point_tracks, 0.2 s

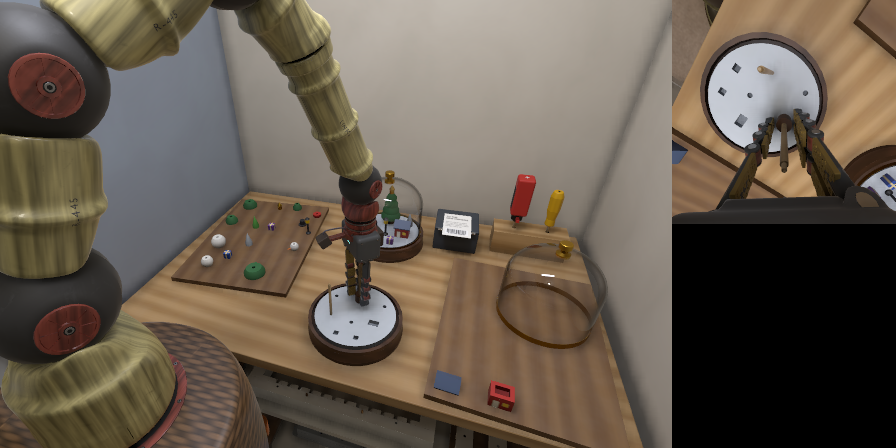R 56 156 862, 3 84 54, -36 -50 79, 32. Base. Camera 668, -3 -84 -54
0: (359.4, 248.9, 0.797)
1: (364.1, 298.2, 0.842)
2: (354.9, 283.8, 0.883)
base: (0.000, 0.000, 0.000)

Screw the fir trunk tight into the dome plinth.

0: (359.3, 248.8, 0.797)
1: (368.4, 295.6, 0.848)
2: (350.2, 286.0, 0.877)
